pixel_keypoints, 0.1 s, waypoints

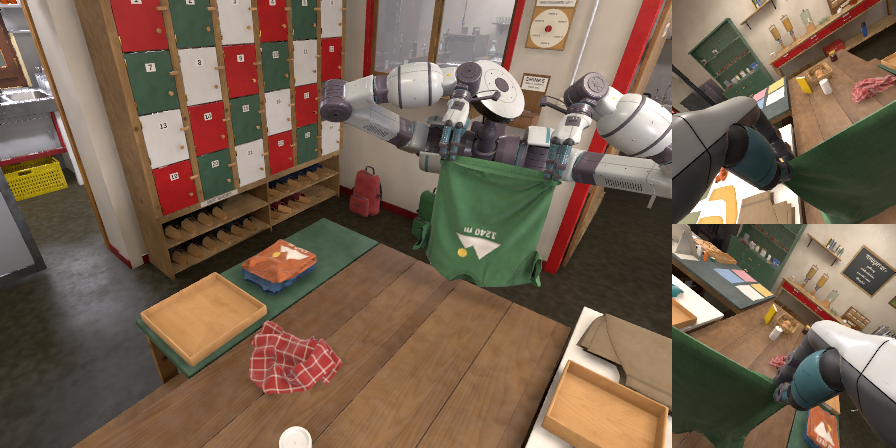R 360 -221 1187, -11 92 37, -50 27 -82, 0, tips 21 46 154, 32 63 155, 6 62 154. L 609 -142 1063, -10 92 37, 50 -28 82, 0, tips 21 -45 153, 30 -63 155, 6 -62 153. Base. Camera 902, 2 -86 -51

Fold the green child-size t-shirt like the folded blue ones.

R621336500613394503611396497t503523492i497485494m500495498 L727359500t503480493i499513496m500503499 B500500500
